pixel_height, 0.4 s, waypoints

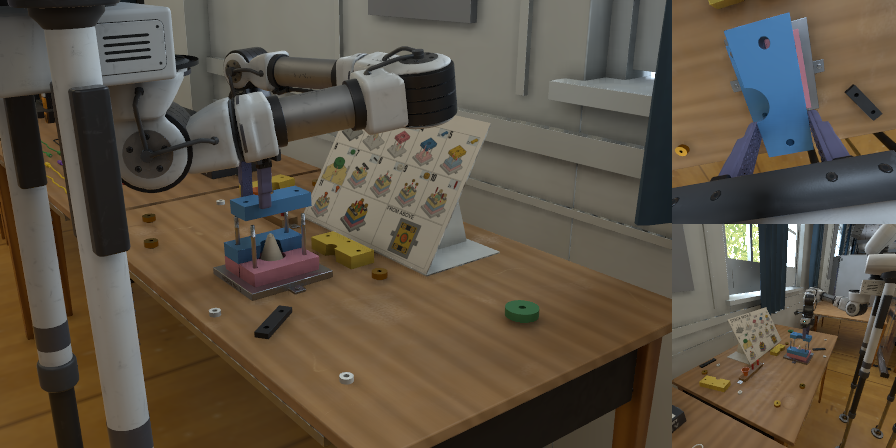R -149 402 1288, 0 100 0, 57 0 -82, 54. Base. Camera 564, -1 33 94, 100 2 0

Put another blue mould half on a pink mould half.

R260201156499500501490 B500500500
